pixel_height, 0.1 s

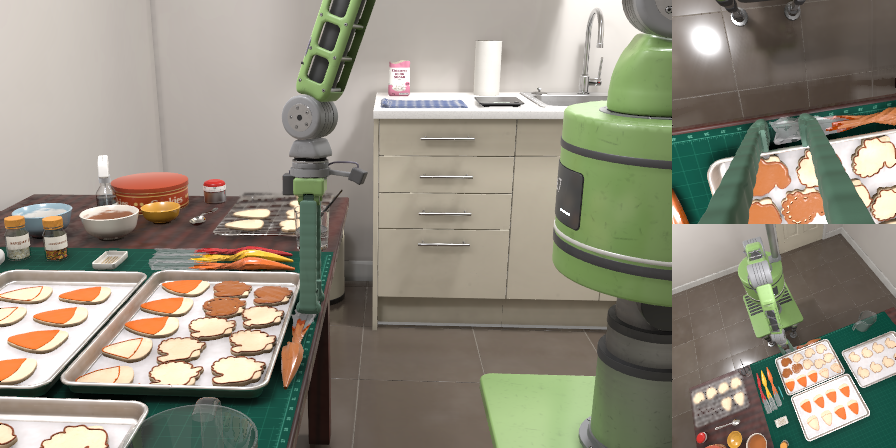R -49 490 1198, -1 100 -10, -7 -10 -99, 47. Camera 517, 0 28 96, 100 1 0

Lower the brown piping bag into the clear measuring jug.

R310297025501500499460
